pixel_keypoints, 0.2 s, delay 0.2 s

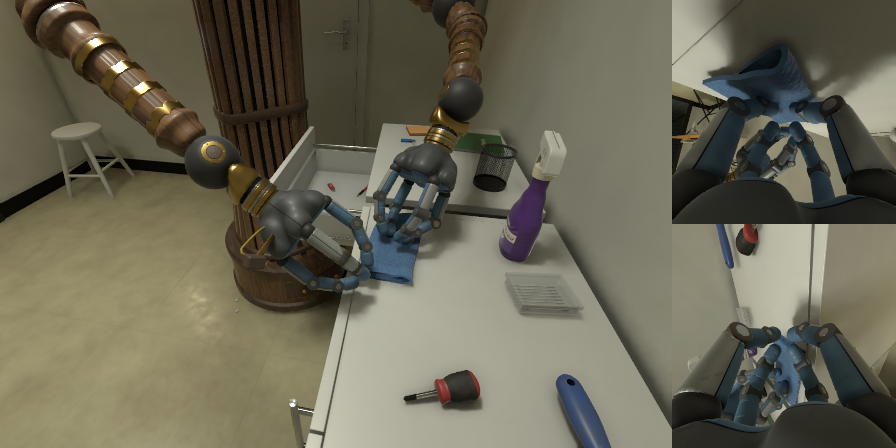R 34 76 538, 78 60 15, -18 0 98, 20, tips 0 -20 179, 20 0 179, 0 20 179, -20 0 178. L 119 15 640, -43 90 5, 89 41 21, 28, tips 0 24 178, 24 0 178, 0 -24 179, -24 0 179. Camera 1223, -1 -81 -59

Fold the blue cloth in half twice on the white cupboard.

R448511468511581463505574474t500499500i500500500m500500500r500500500 L585429501570519502547502500t500503502i502502501m500500500r500500500
